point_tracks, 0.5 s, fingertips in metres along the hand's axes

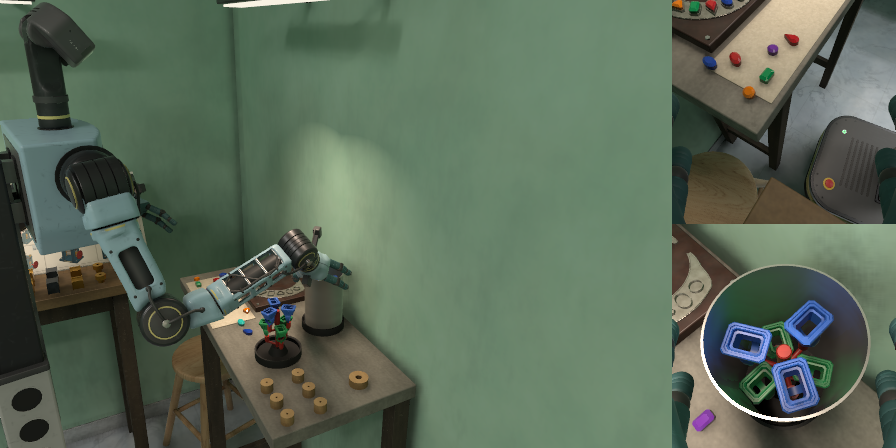R -38 132 1293, 21 35 91, 96 11 -26, 112, tips 19 -67 132, 19 67 131, -19 66 131, -19 -66 131. L -560 22 1555, 66 72 -19, -51 25 -82, 112, tips 19 66 131, 19 -66 131, -19 -66 131, -19 66 131. Base. Camera 741, 2 -93 -36
0: (308.4, 261.3, 1.183)
1: (296.1, 271.1, 1.310)
2: (345.1, 278.1, 1.276)
3 thumb: (0.019, -0.067, 0.132)
4 index: (0.019, 0.067, 0.131)
5 middle: (-0.019, 0.066, 0.131)
6 ring: (-0.019, -0.066, 0.131)
10: (130.3, 202.3, 1.578)
11: (135.3, 235.9, 1.501)
12: (169.8, 224.7, 1.610)
13 thumb: (0.019, 0.066, 0.131)
14 index: (0.019, -0.066, 0.131)
15 middle: (-0.019, -0.066, 0.131)
16 ring: (-0.019, 0.066, 0.131)
base: (0.000, 0.000, 0.000)

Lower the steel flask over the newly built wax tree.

0: (297.2, 255.0, 1.100)
1: (285.1, 266.1, 1.226)
2: (337.3, 273.6, 1.193)
6 ring: (-0.019, -0.065, 0.131)
10: (130.2, 202.3, 1.578)
11: (135.2, 235.9, 1.501)
12: (169.7, 224.7, 1.609)
